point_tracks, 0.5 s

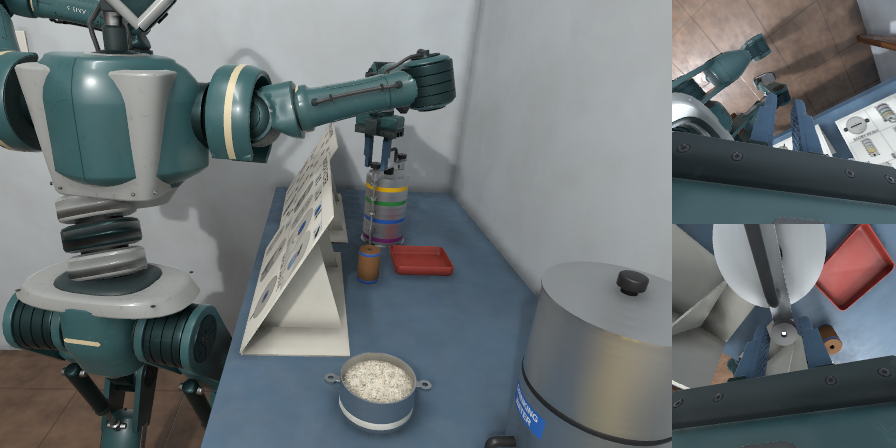R 100 -151 1152, -5 92 38, 83 25 -50, 34. L -452 -248 1086, -5 93 37, 70 -23 68, 18. Base. Camera 521, 5 -93 -38
0: (379.5, 113.6, 1.105)
1: (365.9, 160.3, 1.165)
2: (384.8, 164.4, 1.138)
10: (136.8, 63.6, 1.041)
11: (150.2, 116.9, 1.099)
12: (134.4, 118.1, 1.073)
base: (0.000, 0.000, 0.000)

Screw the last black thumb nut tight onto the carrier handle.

0: (379.8, 113.5, 1.106)
1: (371.3, 160.2, 1.168)
2: (379.4, 164.4, 1.135)
10: (136.8, 63.6, 1.041)
11: (150.1, 116.9, 1.099)
12: (134.3, 118.1, 1.073)
